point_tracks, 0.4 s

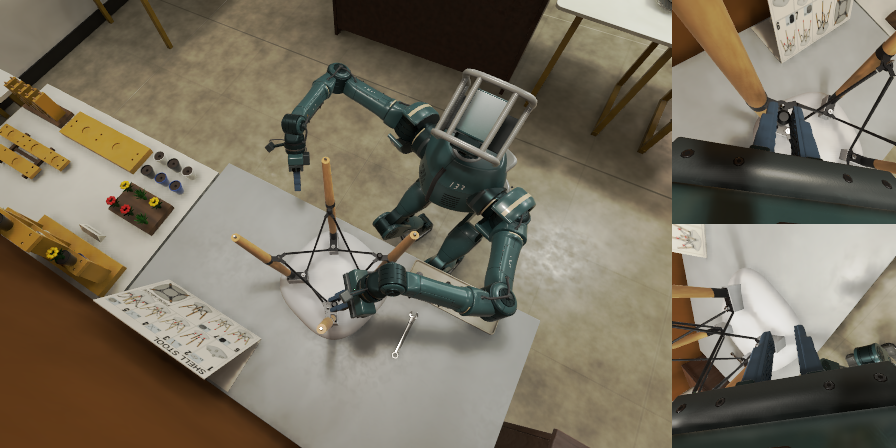R -131 -132 1246, 1 86 51, -8 -51 85, 25. L -4 213 967, -63 41 65, -17 -90 40, 16. Base. Camera 2003, -6 -40 -91
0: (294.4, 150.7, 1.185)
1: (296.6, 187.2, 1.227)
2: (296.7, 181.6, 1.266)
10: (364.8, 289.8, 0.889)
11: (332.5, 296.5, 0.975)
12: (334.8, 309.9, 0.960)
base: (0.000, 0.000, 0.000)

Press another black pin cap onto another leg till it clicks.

0: (294.3, 150.7, 1.185)
1: (296.6, 187.2, 1.227)
2: (296.7, 181.6, 1.266)
10: (355.9, 292.0, 0.893)
11: (325.4, 301.4, 0.977)
12: (326.6, 308.9, 0.968)
